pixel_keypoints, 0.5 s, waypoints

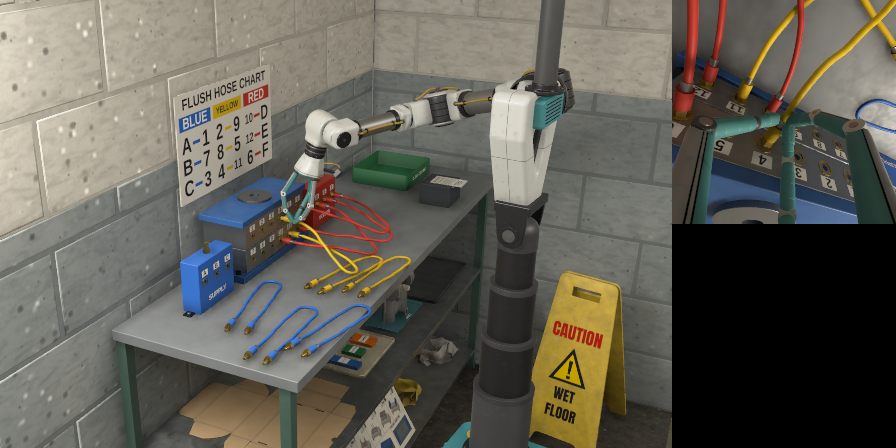R -122 -13 2406, -30 89 34, -40 21 -89, 4, tips 0 -11 198, 7 5 198, 1 6 195. Base. Camera 1027, 1 -93 -38

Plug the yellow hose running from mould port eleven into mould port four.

R464432503458484513445492493t500537482i458475473m534474475 B500500500
